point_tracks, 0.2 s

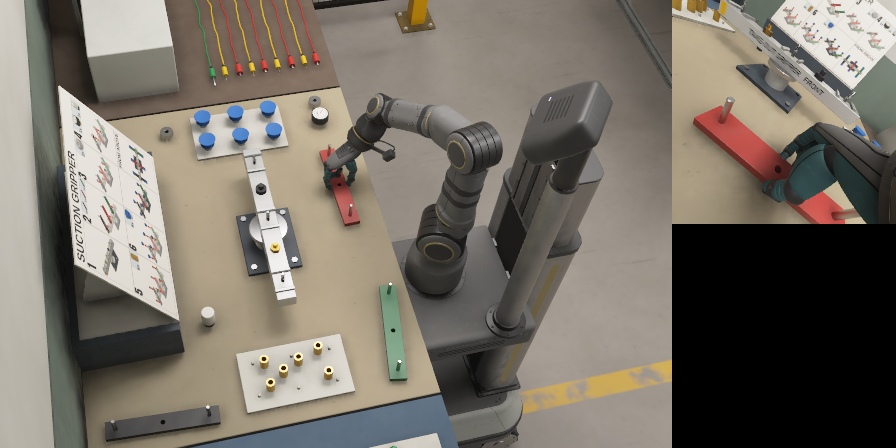R 7 -92 2077, 0 68 73, -96 19 -18, 17, tips 13 18 104, 13 60 105, 6 36 60. Base. Camera 2491, 5 -57 -82
0: (338.3, 145.0, 1.989)
1: (345.9, 181.8, 2.080)
2: (330.4, 184.8, 2.074)
3: (0.013, 0.018, 0.104)
4: (0.013, 0.060, 0.105)
5: (0.006, 0.036, 0.060)
base: (0.000, 0.000, 0.000)

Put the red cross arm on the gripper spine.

0: (339.1, 133.0, 1.955)
1: (343.5, 171.6, 2.046)
2: (334.2, 173.4, 2.042)
3: (0.017, 0.057, 0.086)
4: (0.019, 0.022, 0.086)
5: (0.005, 0.036, 0.058)
